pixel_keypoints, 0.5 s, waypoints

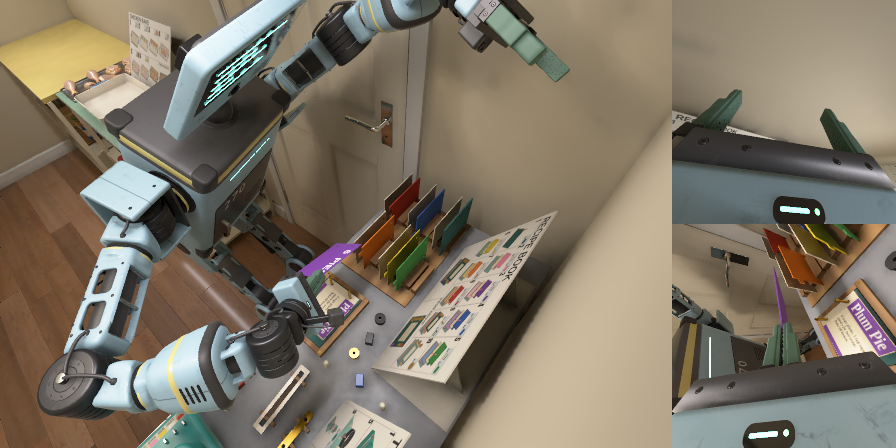R -38 113 723, 30 -40 87, 42 87 25, 1. L 255 -198 415, 49 82 -31, -69 14 -71, 110. Base. Camera 811, -12 -63 -77

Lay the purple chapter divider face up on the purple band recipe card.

R462694524478621512479628515 L646167501 B500500500
